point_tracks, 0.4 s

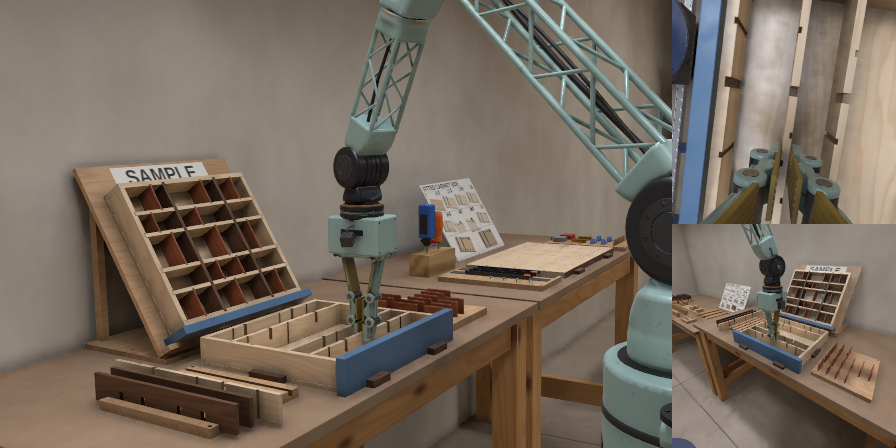R 58 221 1634, 2 99 13, -83 -5 55, 8. Camera 477, -2 -99 -12
0: (362.1, 272.7, 1.619)
1: (369.0, 330.9, 1.627)
2: (357.5, 329.2, 1.642)

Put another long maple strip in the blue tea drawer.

0: (362.1, 273.6, 1.620)
1: (372.2, 332.2, 1.623)
2: (354.3, 329.6, 1.647)
